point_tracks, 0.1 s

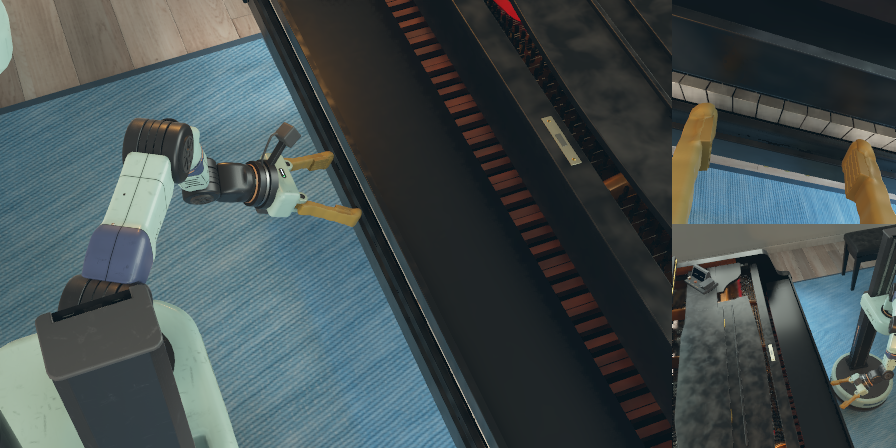R 2 -52 1641, 83 3 55, 35 74 -57, 100. Camera 2020, -3 -60 -80
0: (265.2, 183.5, 1.574)
1: (322.0, 158.2, 1.675)
2: (351.0, 217.6, 1.607)

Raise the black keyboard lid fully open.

0: (278.9, 189.8, 1.582)
1: (336.2, 162.8, 1.679)
2: (365.3, 222.1, 1.611)
